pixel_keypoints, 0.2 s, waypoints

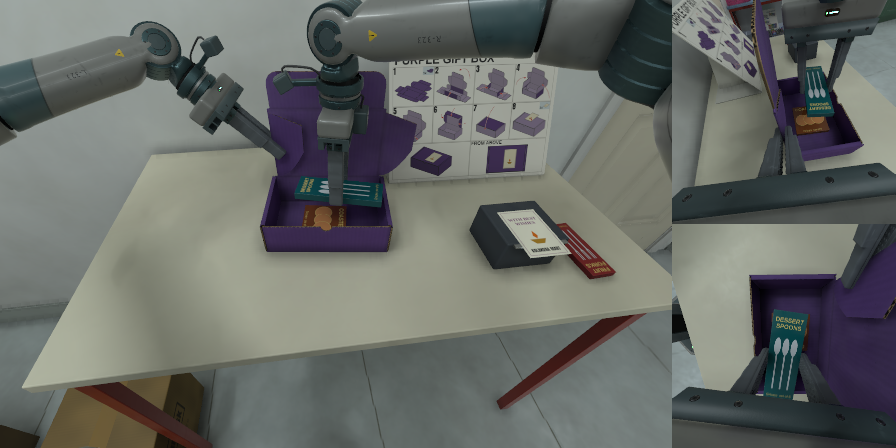R 5 -69 579, 0 71 70, 15 -69 70, 55. L -119 -154 629, 71 51 48, -3 71 -70, 5. Base. Head 10 45. Camera 477, 0 -71 -71

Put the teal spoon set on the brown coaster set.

R488383572489476572490446555 L392329500441392504443385497 B500500500 E500500
